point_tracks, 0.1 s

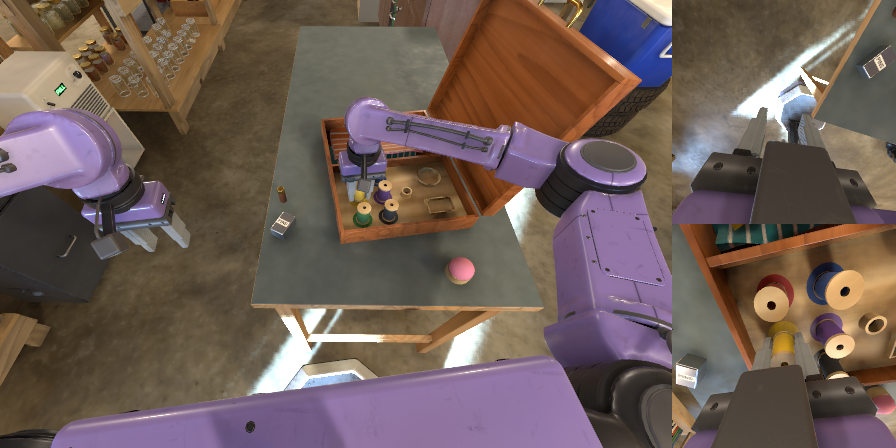R 56 -75 679, 0 54 84, 99 -12 7, 30. L -294 27 482, 0 54 84, 99 -12 7, 46. Base. Camera 583, 0 -54 -84
0: (362.1, 156.0, 0.577)
1: (348.1, 193.4, 0.677)
2: (368.0, 191.2, 0.680)
10: (121.0, 195.9, 0.381)
11: (185.5, 236.3, 0.485)
12: (146.2, 241.0, 0.480)
base: (0.000, 0.000, 0.000)

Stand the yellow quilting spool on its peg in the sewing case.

0: (361.7, 158.8, 0.584)
1: (348.9, 195.3, 0.684)
2: (366.7, 193.3, 0.687)
